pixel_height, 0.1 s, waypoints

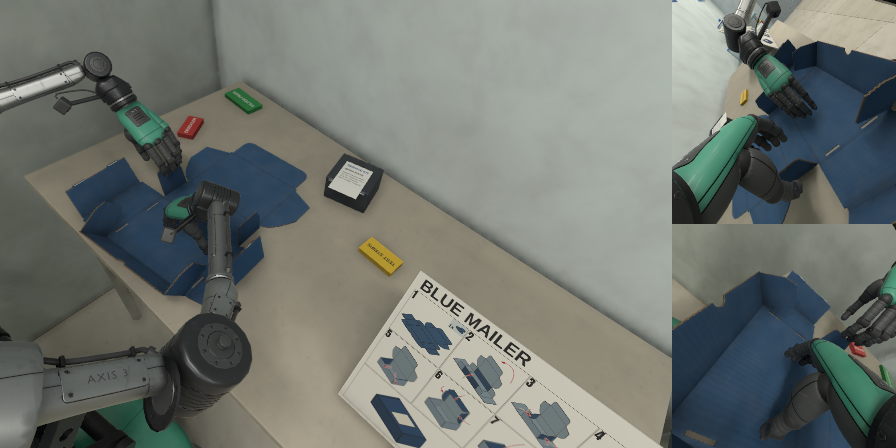R -240 743 547, 0 100 2, -82 -1 57, 96, tips 14 -11 123, 21 106 124, 4 107 126, -13 107 122, -28 105 102. L -337 672 701, 9 99 6, -80 4 60, 61, tips 15 -11 125, 21 -86 125, 4 -87 125, -13 -86 122, -28 -83 109. Base. Camera 775, 10 76 64, 99 -13 0

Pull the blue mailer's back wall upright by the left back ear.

R176238028502506497500t501500500i500500499m500500500r500500500l500499500 L160161102501503503479t500489500i500512500m500512500r500512500l500511500 B500500500
